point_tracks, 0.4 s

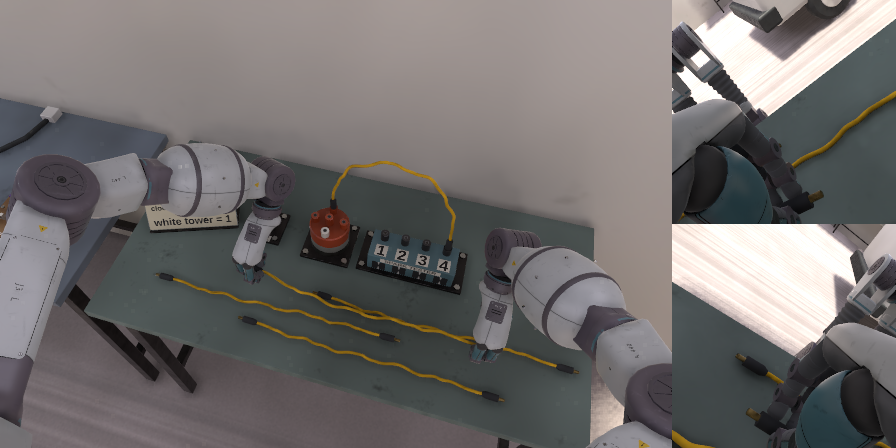R 324 267 1126, -1 54 84, -36 79 -50, 7, tips 22 45 153, 34 74 154, 9 70 155. L -193 106 1245, 5 54 84, 36 -79 49, 7, tips 21 -43 154, 34 -71 155, 9 -70 155. Camera 1149, -2 -56 -83
0: (496.4, 323.7, 1.024)
1: (482.6, 338.2, 1.132)
2: (480.0, 349.1, 1.119)
3: (0.022, 0.045, 0.153)
4: (0.034, 0.074, 0.154)
5: (0.009, 0.070, 0.155)
10: (246.6, 241.3, 1.144)
11: (258.6, 261.8, 1.251)
12: (253.8, 270.9, 1.238)
13: (0.021, -0.043, 0.154)
14: (0.034, -0.071, 0.155)
15: (0.009, -0.070, 0.155)

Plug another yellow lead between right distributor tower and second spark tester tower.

0: (510.5, 329.9, 0.976)
1: (484.6, 333.1, 1.091)
2: (481.9, 341.8, 1.083)
3: (0.025, 0.071, 0.144)
4: (0.032, 0.062, 0.150)
5: (0.007, 0.056, 0.149)
10: (228.6, 238.2, 1.104)
11: (255.3, 255.3, 1.208)
12: (252.4, 263.0, 1.201)
13: (0.024, -0.072, 0.143)
14: (0.031, -0.056, 0.149)
15: (0.008, -0.058, 0.149)
